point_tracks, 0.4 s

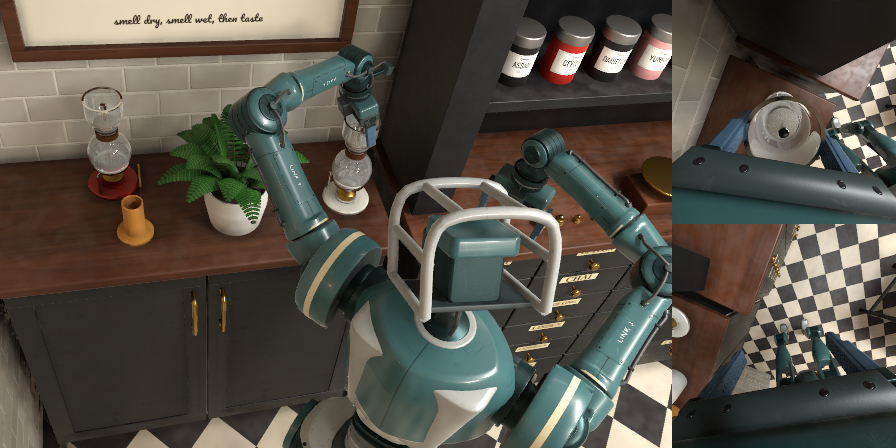R 353 -5 1453, -14 65 75, 80 52 -30, 110. L 60 -223 1636, 10 54 83, 43 73 -53, 85. Base. Camera 1315, 14 -65 -75
0: (525.8, 180.6, 1.363)
1: (478.9, 204.6, 1.472)
2: (533.8, 237.3, 1.433)
10: (356.7, 91.0, 1.536)
11: (370.9, 142.3, 1.608)
12: (350.7, 112.4, 1.664)
base: (0.000, 0.000, 0.000)

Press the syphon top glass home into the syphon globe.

0: (525.4, 179.8, 1.364)
1: (478.6, 204.0, 1.474)
2: (533.4, 236.6, 1.435)
10: (356.5, 90.5, 1.537)
11: (369.2, 140.2, 1.611)
12: (351.5, 114.4, 1.661)
